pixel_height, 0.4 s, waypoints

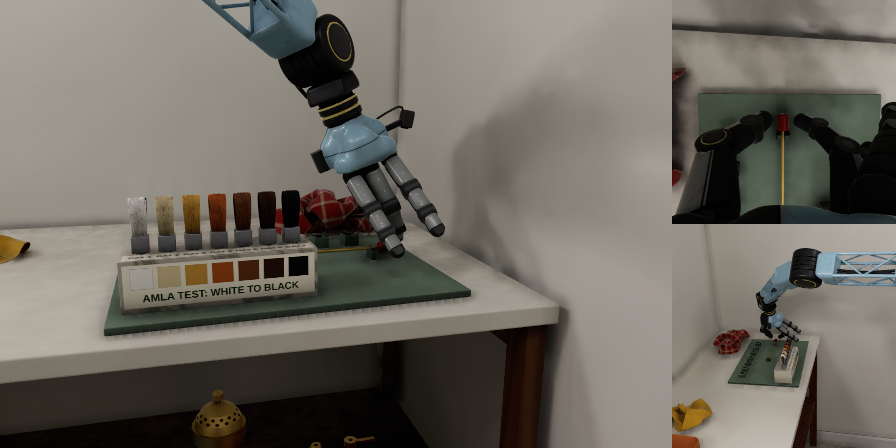R 81 188 836, 39 91 9, 25 -1 -97, 28, tips 0 -27 175, 30 123 158, 0 24 177, -30 122 160. Camera 246, 0 22 98, 100 0 0

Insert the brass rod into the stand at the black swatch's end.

R387238039500500500494t500504501i500501499m500496501r500503497
